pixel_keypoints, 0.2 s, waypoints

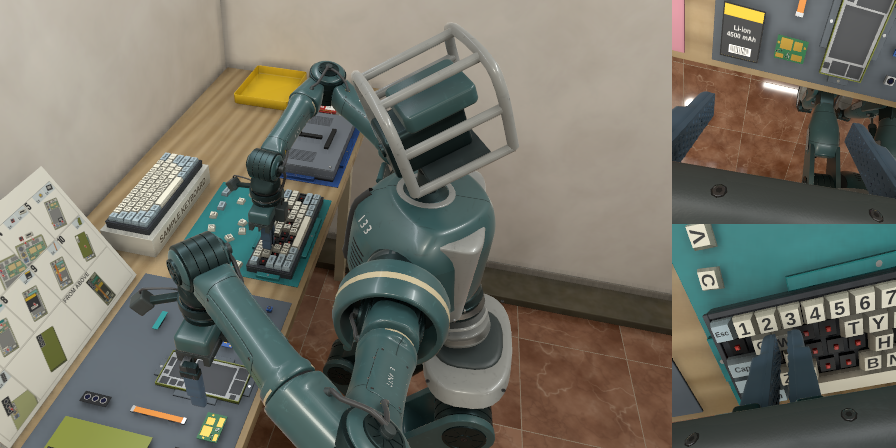R -155 40 1264, -4 77 63, 22 -61 76, 8. L -178 206 813, -4 77 64, 22 -62 76, 110. Base. Camera 887, 4 -77 -64

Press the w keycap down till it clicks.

R421460493420532489427514498 L371625499 B500500500
